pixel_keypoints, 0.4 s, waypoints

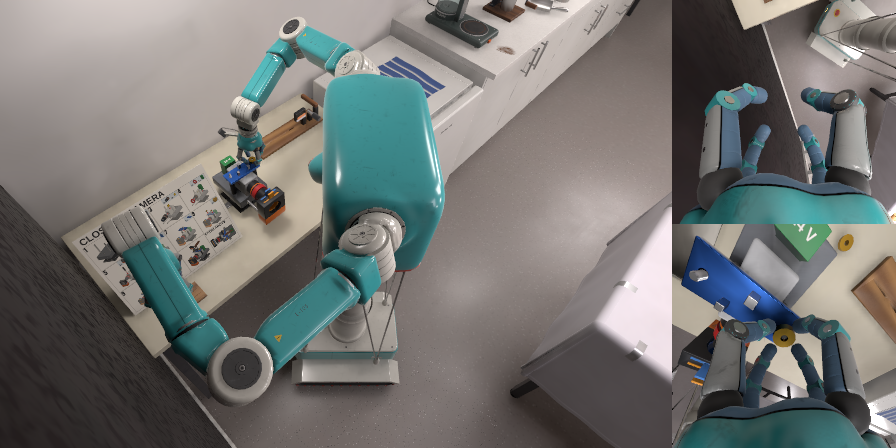R -288 -226 1432, -8 54 84, 77 -51 40, 29, tips 0 -21 123, 22 0 123, 0 21 123, -21 0 123. L -345 133 862, -4 56 83, 28 -79 55, 53, tips 0 33 123, 33 0 123, 0 -33 123, -33 0 123. Base. Camera 2064, 4 -56 -83

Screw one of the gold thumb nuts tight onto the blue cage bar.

R412363500411404502421397499t500506500i495500500m500496501r505500500 L315552500341574498326615502t500500500i500500500m500500500r500500500 B500500500
